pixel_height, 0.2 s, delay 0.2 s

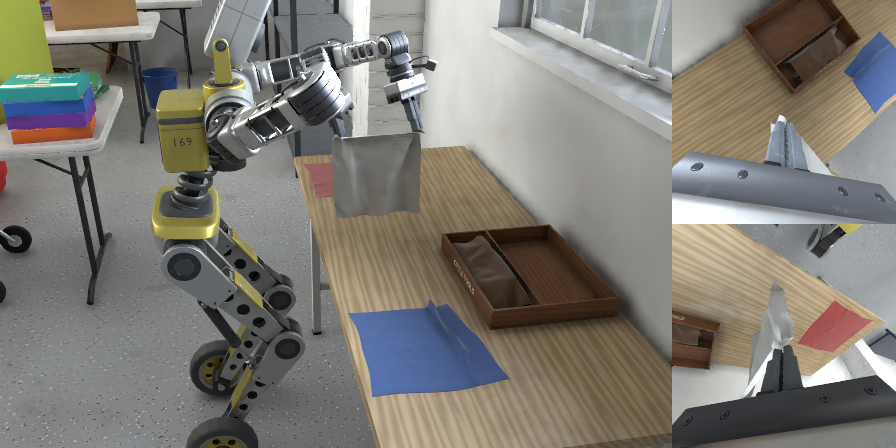R 5 564 1569, 26 90 35, -76 -3 65, 2. L 202 564 1608, 30 91 -28, -66 -1 -75, 2. Base. Camera 866, 0 47 89, 100 0 0

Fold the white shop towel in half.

R337131300500500502498 L417125301500499498498
